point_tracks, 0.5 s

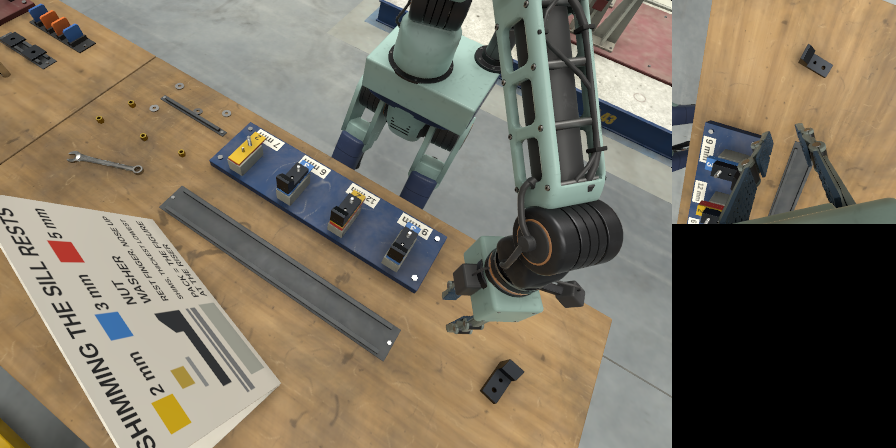R 195 139 591, -7 46 89, -1 89 -46, 41. Base. Camera 689, 8 -46 -88
0: (487.5, 286.0, 0.485)
1: (452.0, 289.9, 0.605)
2: (457.4, 327.4, 0.577)
base: (0.000, 0.000, 0.000)

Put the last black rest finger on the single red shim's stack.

0: (550.8, 356.3, 0.480)
1: (491.8, 350.6, 0.596)
2: (520.7, 383.1, 0.576)
